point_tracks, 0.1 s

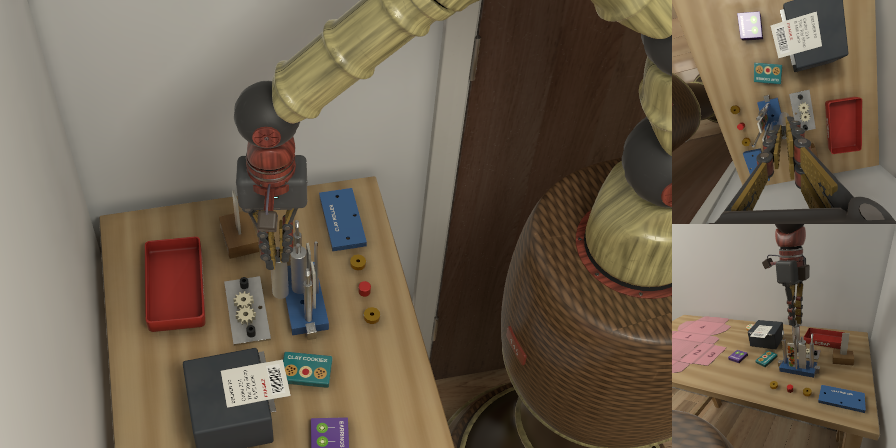R -85 38 1486, 0 62 78, -100 1 -1, 7. Camera 1359, 0 -62 -78
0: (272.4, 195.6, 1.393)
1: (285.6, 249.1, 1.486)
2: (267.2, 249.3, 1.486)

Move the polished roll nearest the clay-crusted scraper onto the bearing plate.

0: (242.0, 203.8, 1.392)
1: (254.8, 256.8, 1.486)
2: (240.9, 257.0, 1.486)
